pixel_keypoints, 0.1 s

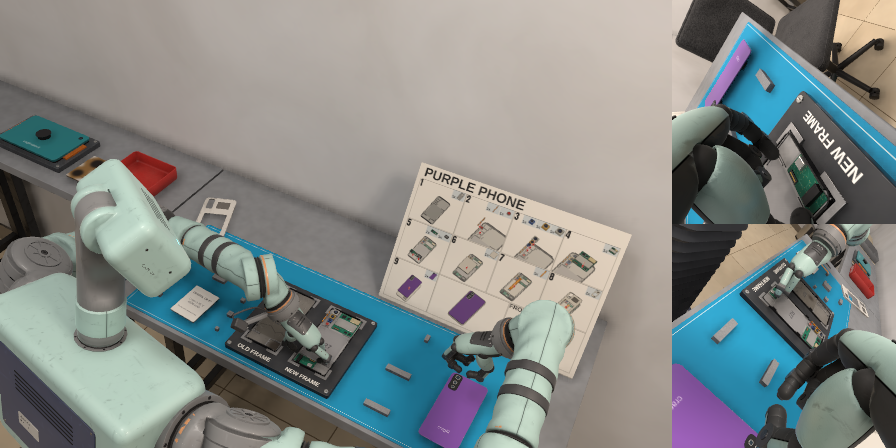R 220 258 1143, -5 76 65, -85 -37 37, 1, tips 15 29 91, 15 50 92, 6 36 62. L -56 254 1274, 1 66 75, -88 -36 33, 29, tips 13 -11 91, 13 -68 91, 5 -37 62. Base. Camera 1053, 4 -75 -66

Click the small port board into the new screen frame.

R639654500633727499619716501t499500500i500500500m500500500 L468644501461689499480704501t501494499i501505500m500500500 B500500500
